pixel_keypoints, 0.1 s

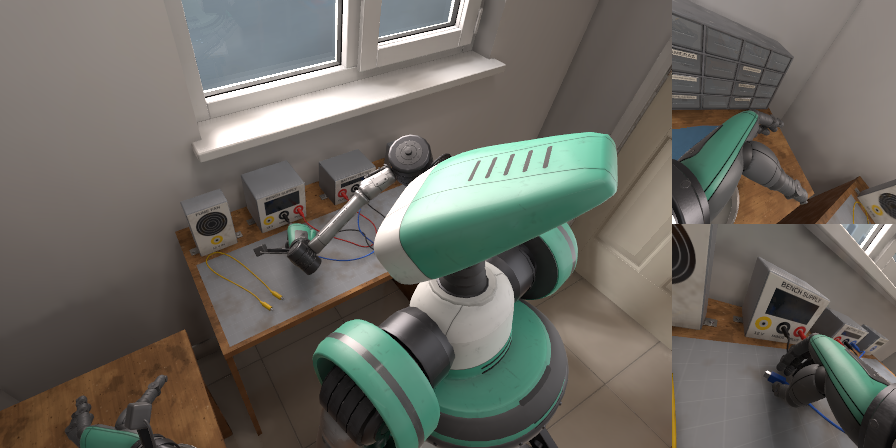R -127 66 1127, -22 43 88, 3 -90 44, 17, tips 15 31 124, 21 63 126, 4 63 126, -12 63 122, -28 66 109. L -337 267 625, -25 -31 92, 95 -24 18, 96, tips 15 12 123, 21 -106 124, 4 -106 125, -13 -107 122, -28 -104 102. Base. Camera 1648, 2 -69 -73

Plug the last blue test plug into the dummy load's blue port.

R460509504t500500500l500500500 L265846500 B500500500
